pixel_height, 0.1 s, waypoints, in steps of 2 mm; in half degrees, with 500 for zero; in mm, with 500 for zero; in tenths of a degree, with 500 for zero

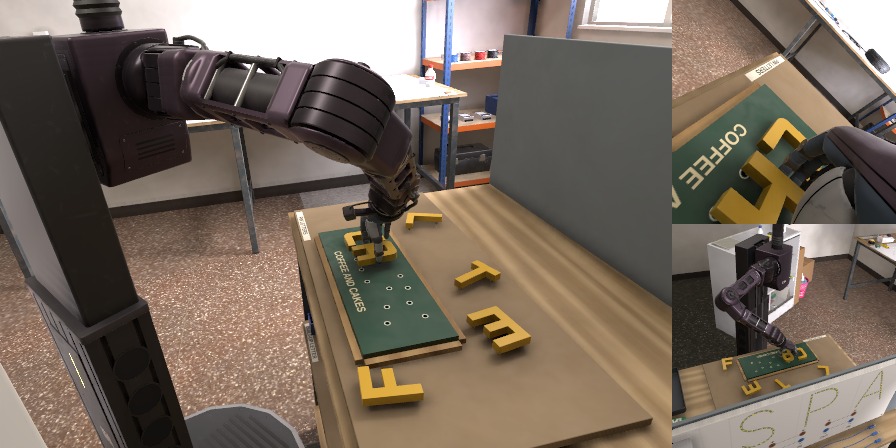R 45 430 734, 1 100 0, -22 0 98, 51, tips 12 7 105, 18 70 105, 3 71 105, -11 71 102, -23 66 92. Base. Camera 1341, -3 45 89, 100 7 0

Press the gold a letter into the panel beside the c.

R372251452500501500486t501526496i500486498m500492499r500496500l500500500 B500500500
